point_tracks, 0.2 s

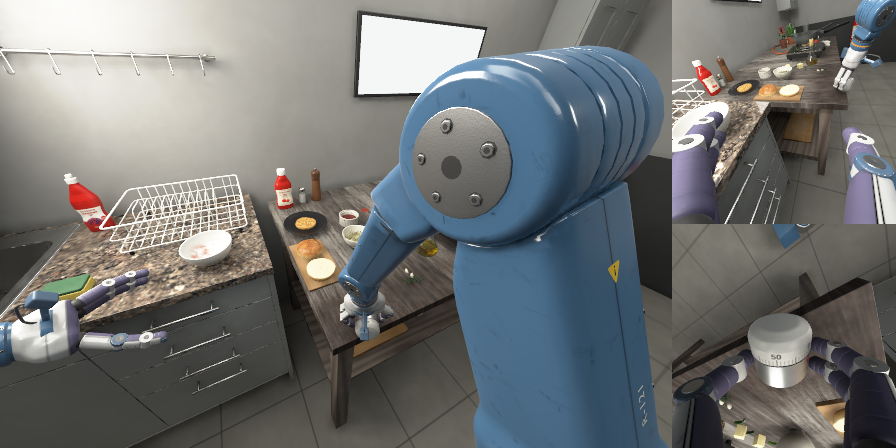R 78 250 591, 12 66 74, -99 6 11, 59, tips 0 -41 146, 12 36 147, -12 35 147. L -361 156 429, 65 -7 76, 64 60 -49, 126, tips 0 75 145, 12 -74 147, -12 -74 147. Camera 574, 1 -84 -55
0: (363.3, 298.9, 0.503)
1: (379.9, 317.4, 0.587)
2: (349.5, 317.9, 0.596)
3: (0.000, -0.041, 0.146)
4: (0.012, 0.036, 0.147)
5: (-0.012, 0.035, 0.147)
10: (44.2, 332.2, 0.338)
11: (155.8, 336.6, 0.393)
12: (138.5, 277.1, 0.465)
13: (0.000, 0.075, 0.145)
14: (0.012, -0.074, 0.147)
15: (-0.012, -0.074, 0.147)

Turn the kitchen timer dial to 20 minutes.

0: (363.2, 298.7, 0.503)
1: (376.3, 317.4, 0.588)
2: (353.0, 317.7, 0.595)
3: (0.000, -0.021, 0.142)
4: (0.012, 0.017, 0.143)
5: (-0.012, 0.017, 0.143)
10: (44.5, 332.0, 0.339)
11: (156.0, 336.5, 0.393)
12: (138.7, 277.1, 0.465)
